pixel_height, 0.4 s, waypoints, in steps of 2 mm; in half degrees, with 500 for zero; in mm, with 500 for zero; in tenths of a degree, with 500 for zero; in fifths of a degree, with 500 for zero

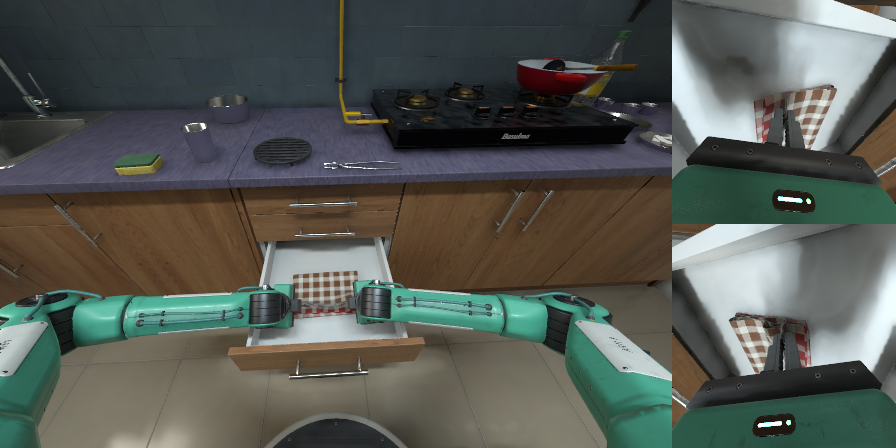R 66 682 391, -13 85 51, 9 52 -85, 4. L -126 680 381, 17 84 52, 0 -52 85, 5. Base. Head 0 42. Camera 1159, 0 67 74, 100 0 0

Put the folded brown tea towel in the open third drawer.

R356300239500500500514 L295303240500500500513 B500500500
